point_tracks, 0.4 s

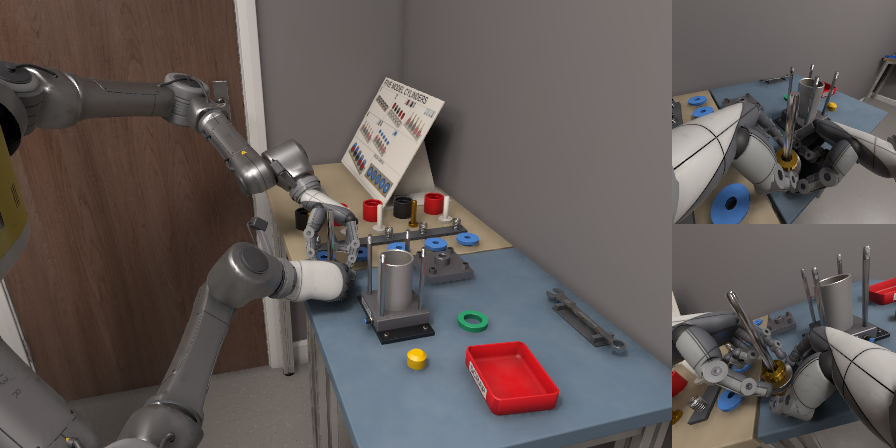R -7 103 939, 13 20 97, 99 4 -14, 27, tips 13 19 134, 16 77 135, 7 48 68, -11 47 60. L -8 72 932, -6 97 -22, -99 -3 13, 27, tips 14 -21 134, 16 -80 135, 7 -47 79, -11 -43 70. Base. Camera 500, -2 -91 -42
0: (320.7, 271.1, 0.822)
1: (318.8, 277.0, 0.942)
2: (343.5, 278.3, 0.935)
3: (0.013, 0.019, 0.134)
4: (0.016, 0.077, 0.135)
5: (0.007, 0.048, 0.068)
6: (-0.011, 0.047, 0.060)
10: (335.0, 199.9, 0.959)
11: (318.5, 261.1, 0.935)
12: (343.4, 262.2, 0.928)
13: (0.014, -0.021, 0.134)
14: (0.016, -0.080, 0.135)
15: (0.007, -0.047, 0.079)
16: (-0.011, -0.043, 0.070)
base: (0.000, 0.000, 0.000)

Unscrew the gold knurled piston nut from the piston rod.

0: (321.1, 272.0, 0.823)
1: (323.1, 278.1, 0.941)
2: (339.8, 279.0, 0.937)
3: (0.019, 0.045, 0.128)
4: (0.019, 0.053, 0.128)
6: (-0.011, 0.046, 0.061)
10: (345.6, 200.0, 0.956)
11: (321.5, 259.1, 0.941)
12: (344.5, 262.9, 0.926)
15: (0.007, -0.047, 0.080)
16: (-0.011, -0.043, 0.071)
